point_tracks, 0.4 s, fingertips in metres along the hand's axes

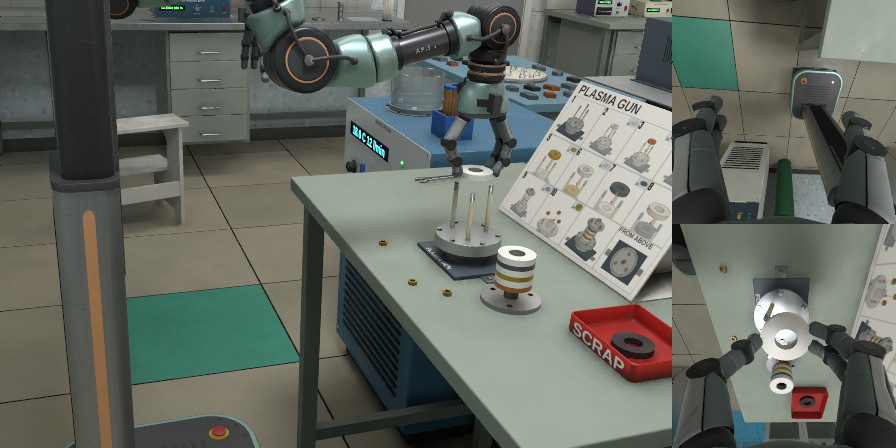R 235 -97 1315, -5 93 37, 94 -9 34, 50, tips 0 -32 145, 12 34 146, -12 35 146. L -175 -343 1724, -5 93 37, 33 36 -87, 126, tips 0 75 145, 12 -74 147, -12 -74 147. Base. Camera 554, 4 -93 -37
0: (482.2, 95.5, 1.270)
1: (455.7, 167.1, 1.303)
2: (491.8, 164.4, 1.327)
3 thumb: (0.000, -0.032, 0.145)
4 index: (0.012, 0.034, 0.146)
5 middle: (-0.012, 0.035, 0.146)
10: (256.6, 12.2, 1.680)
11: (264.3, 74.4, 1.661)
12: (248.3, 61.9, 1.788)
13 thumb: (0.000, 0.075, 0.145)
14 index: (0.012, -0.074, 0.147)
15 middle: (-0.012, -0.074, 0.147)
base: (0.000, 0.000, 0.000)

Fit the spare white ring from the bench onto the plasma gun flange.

0: (482.5, 99.0, 1.264)
1: (459.6, 170.5, 1.299)
2: (488.5, 168.5, 1.317)
3 thumb: (0.000, -0.011, 0.139)
4 index: (0.012, 0.017, 0.142)
5 middle: (-0.012, 0.016, 0.142)
10: (256.5, 12.2, 1.680)
11: (264.2, 74.4, 1.661)
12: (248.1, 61.8, 1.788)
